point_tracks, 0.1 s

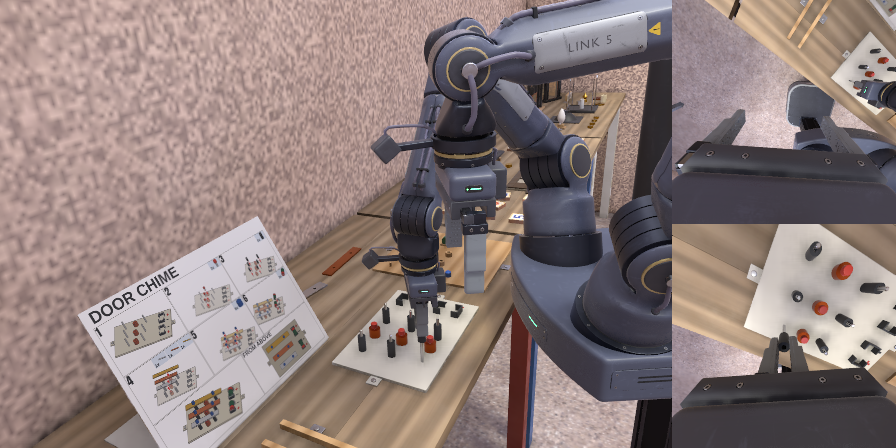R 160 192 1003, 10 92 38, 1 -38 92, 14. L 152 41 640, 9 92 38, 2 -38 92, 110. Base. Camera 651, -9 -92 -38
0: (418.1, 268.3, 0.958)
1: (421.7, 330.3, 0.987)
2: (419.3, 320.1, 1.019)
10: (462.0, 160.2, 0.594)
11: (452.3, 235.2, 0.700)
12: (474.1, 283.4, 0.580)
base: (0.000, 0.000, 0.000)

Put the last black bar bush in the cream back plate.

0: (418.2, 275.1, 0.964)
1: (421.2, 334.4, 1.000)
2: (419.8, 328.3, 1.019)
10: (462.0, 160.0, 0.595)
11: (452.4, 235.1, 0.700)
12: (474.2, 283.2, 0.580)
